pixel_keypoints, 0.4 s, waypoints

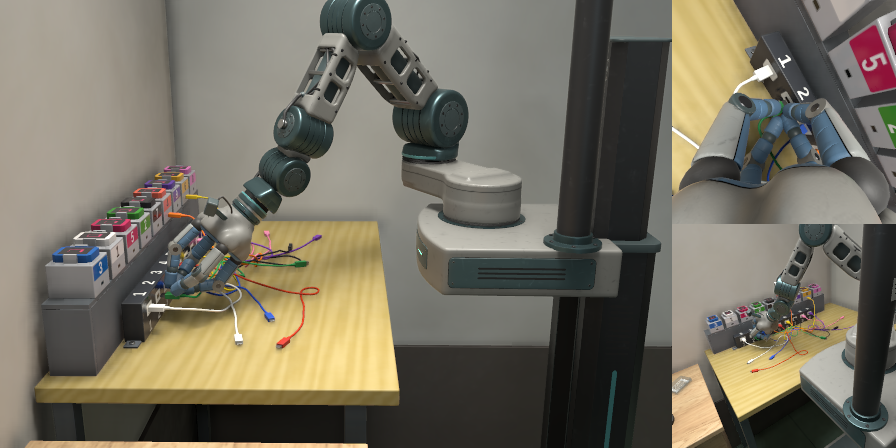R -266 100 1193, -68 73 -7, -32 -21 92, 5, tips 0 -19 157, 11 0 158, 0 5 157, -12 0 154. Base. Camera 479, 0 -96 -27

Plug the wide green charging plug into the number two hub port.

R396510500348590502346584498t500512495i482500490m500483490r508500496 B500500500
